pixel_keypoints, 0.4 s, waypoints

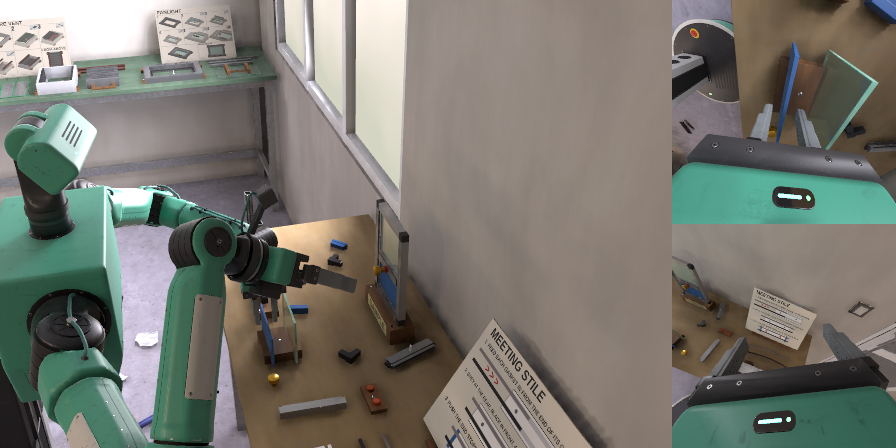R -20 85 1093, 76 27 59, 61 3 -79, 110. L -181 243 1885, 5 94 35, 97 -13 22, 34. Base. Camera 1253, -1 -87 -50

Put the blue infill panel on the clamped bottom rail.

R421554500462577500513589500 L426580502440641502419646502 B500500500
